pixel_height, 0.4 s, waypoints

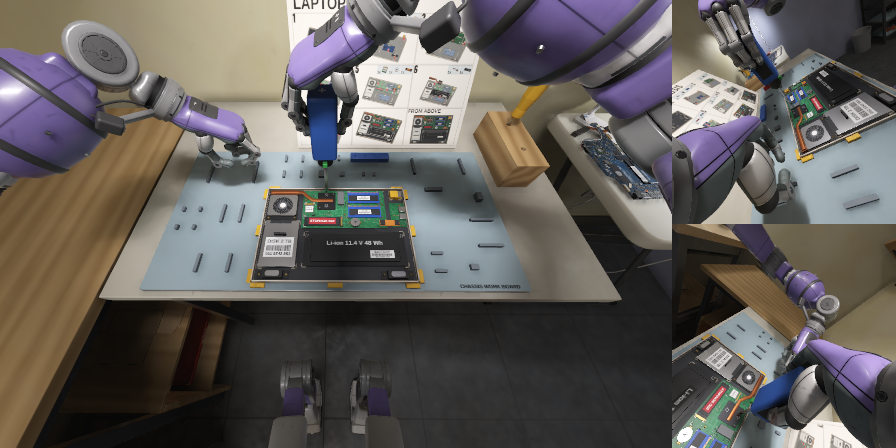R -21 223 303, 0 99 12, -100 -1 3, 37, tips 16 19 125, 21 71 125, 4 72 126, -12 69 122. L -200 343 336, 0 100 0, -99 0 -17, 4, tips 17 -33 107, 18 -61 108, 7 -43 74, -10 -40 66. Base. Head 0 60. Camera 422, 0 87 50, 100 0 0

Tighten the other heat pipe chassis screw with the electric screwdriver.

R320129207501534500483t503544483i499475492m500485495r500494498 L238165080500500500501t500500500i500500500m500500500r500500500 B500500500 E500500
